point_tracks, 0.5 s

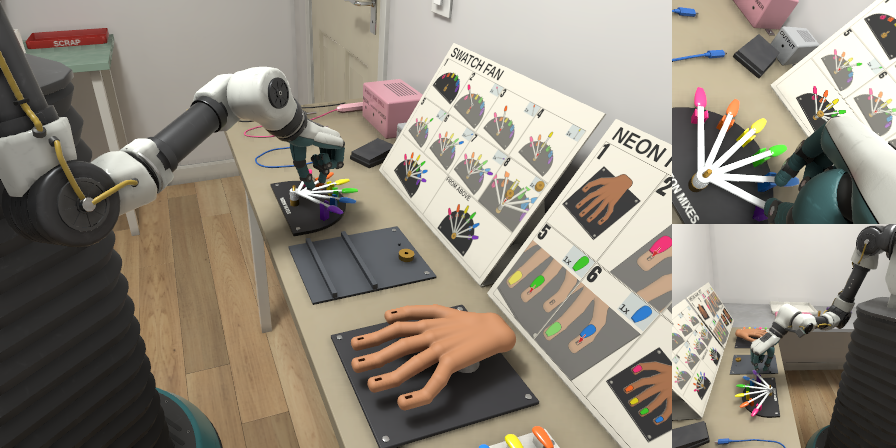R -35 -81 941, 5 82 57, 72 -43 55, 3, tips 15 33 125, 16 60 125, 6 42 71, -10 41 63, -22 40 57. Base. Camera 1299, 0 -84 -54
0: (310.1, 116.0, 0.872)
1: (310.6, 180.8, 0.934)
2: (320.2, 175.8, 0.947)
3: (0.015, 0.033, 0.125)
4: (0.016, 0.060, 0.125)
5: (0.006, 0.042, 0.071)
6: (-0.010, 0.041, 0.063)
7: (-0.022, 0.040, 0.057)
base: (0.000, 0.000, 0.000)

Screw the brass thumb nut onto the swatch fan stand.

0: (310.2, 114.5, 0.871)
1: (308.4, 180.6, 0.930)
2: (322.4, 173.5, 0.949)
3: (0.015, 0.023, 0.127)
4: (0.016, 0.073, 0.128)
5: (0.005, 0.044, 0.083)
6: (-0.010, 0.040, 0.065)
7: (-0.022, 0.039, 0.059)
